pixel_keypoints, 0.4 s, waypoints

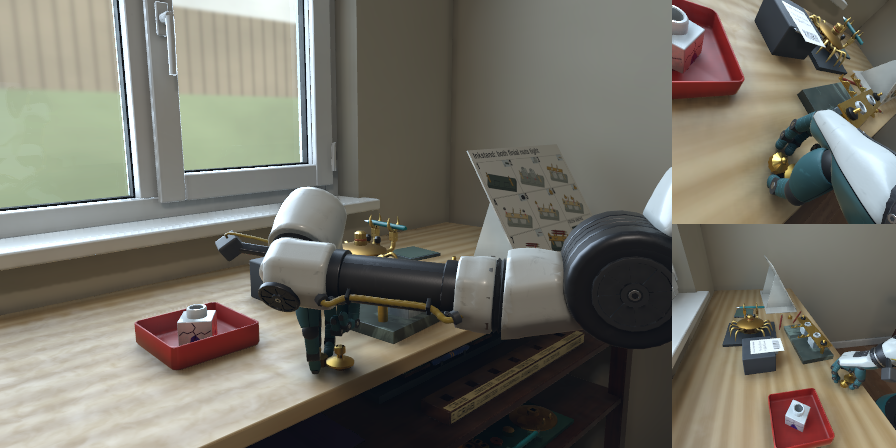R -23 178 722, 2 99 17, 16 -17 97, 34, tips 15 22 124, 24 71 125, 6 71 125, -10 40 66, -21 39 59. Base. Camera 317, -2 -98 -18

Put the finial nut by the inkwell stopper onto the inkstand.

R480566500479703508486683492t500506500i500493500m500494500r500500500l500500500 B500500500
